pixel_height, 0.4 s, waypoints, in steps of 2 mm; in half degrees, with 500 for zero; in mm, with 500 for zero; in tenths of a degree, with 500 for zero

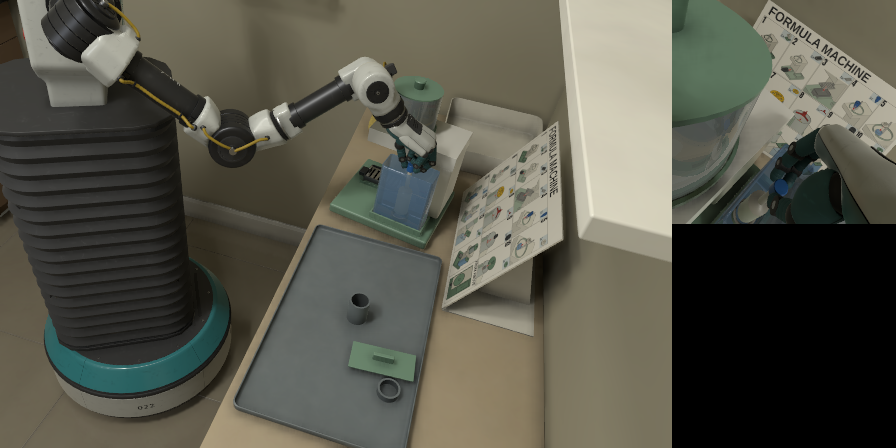R 242 686 972, 5 99 14, 98 -2 -21, 10, tips 16 33 124, 24 58 125, 7 59 124, -10 43 56, -22 42 51. Base. Camera 1633, 7 67 74, 99 -11 0

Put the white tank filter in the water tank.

R411165472501500501490t501512496i499494498m500493496r500500500l500500500 B500500500
